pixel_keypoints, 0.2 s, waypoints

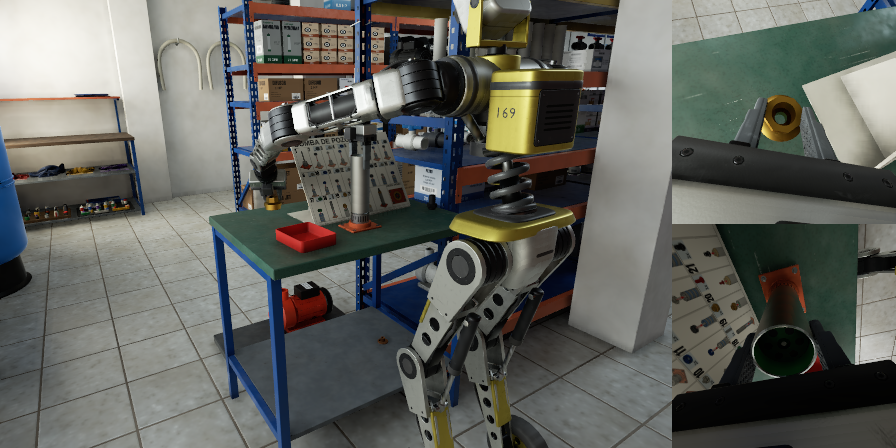R 74 -185 1337, 2 95 30, 51 25 -83, 59. L -212 -93 1444, 0 47 88, 100 -2 1, 39. Base. Camera 426, -2 -95 -30

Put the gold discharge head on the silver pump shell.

R523349500517407497529411502 L431425499443456499428456499 B500500500
